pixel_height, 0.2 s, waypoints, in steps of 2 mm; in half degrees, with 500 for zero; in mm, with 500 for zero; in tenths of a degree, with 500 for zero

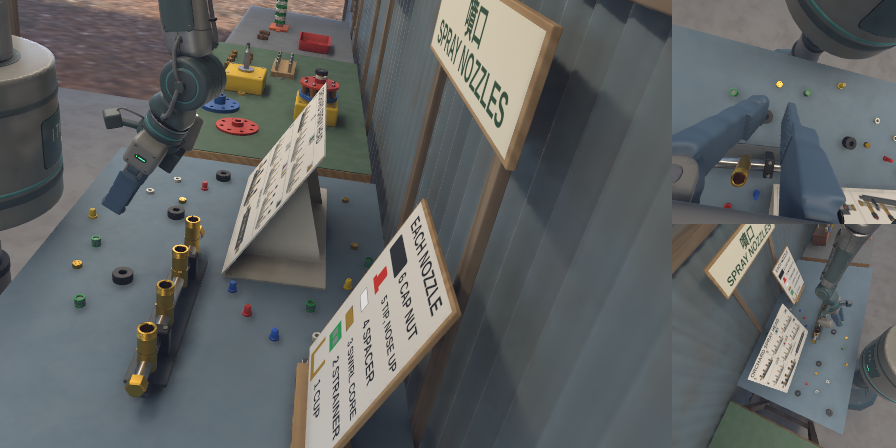R -277 488 866, -46 88 9, 9 -5 99, 20. Base. Camera 1460, 8 48 87, 99 -16 0

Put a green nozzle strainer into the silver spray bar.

R108200471504511515500 B500500500
